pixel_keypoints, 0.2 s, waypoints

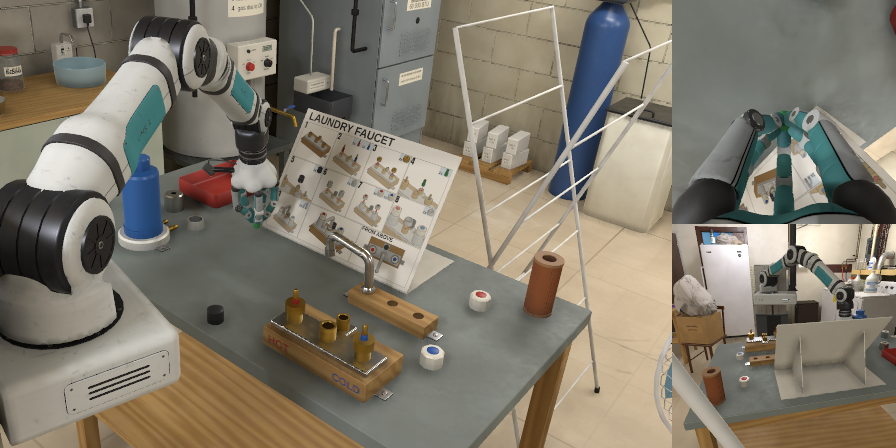R -181 -20 1552, -3 81 59, 83 -31 47, 7, tips 0 -11 147, 11 -4 147, 7 10 147, -6 9 147, -10 -3 147. Base. Camera 1609, 6 -89 -45

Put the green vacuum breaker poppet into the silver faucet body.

R417424486419488496425483494t500509495i487504492m493490493r509489492l514504492
